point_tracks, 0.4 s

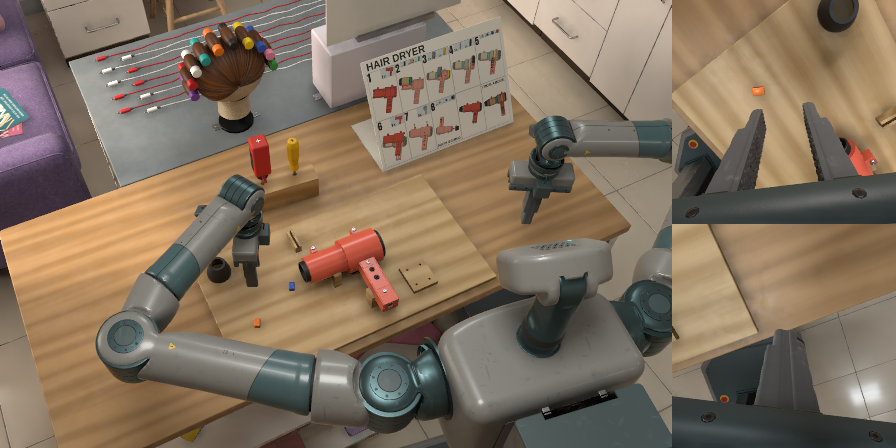R 431 -16 1657, 0 60 80, 100 5 -3, 0. L -180 104 1582, -1 59 81, 0 -81 59, 40. Base. Camera 1502, 0 -59 -80
0: (537.4, 182.0, 1.561)
1: (521.0, 215.9, 1.657)
2: (529.9, 216.3, 1.657)
10: (247.1, 239.0, 1.485)
11: (252.9, 259.3, 1.600)
12: (250.9, 282.8, 1.564)
base: (0.000, 0.000, 0.000)

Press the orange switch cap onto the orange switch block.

0: (537.5, 182.1, 1.561)
1: (521.1, 215.9, 1.657)
2: (530.0, 216.4, 1.657)
10: (249.7, 280.2, 1.527)
11: (255.6, 297.1, 1.641)
12: (253.6, 320.8, 1.606)
